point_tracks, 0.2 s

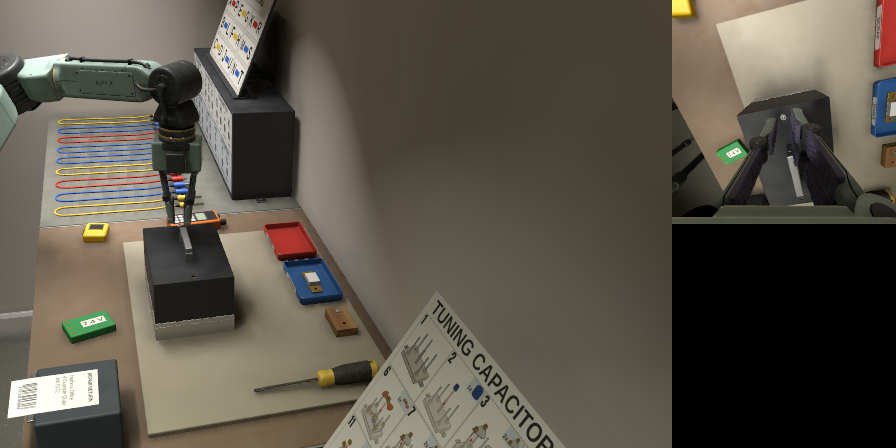R -289 -20 1309, -7 89 45, 99 2 13, 17. Base. Camera 750, 7 -89 -45
0: (176.7, 151.6, 1.255)
1: (168.2, 212.1, 1.307)
2: (188.6, 212.4, 1.312)
base: (0.000, 0.000, 0.000)

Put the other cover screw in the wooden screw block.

0: (176.3, 155.8, 1.258)
1: (167.8, 216.0, 1.310)
2: (188.2, 216.4, 1.315)
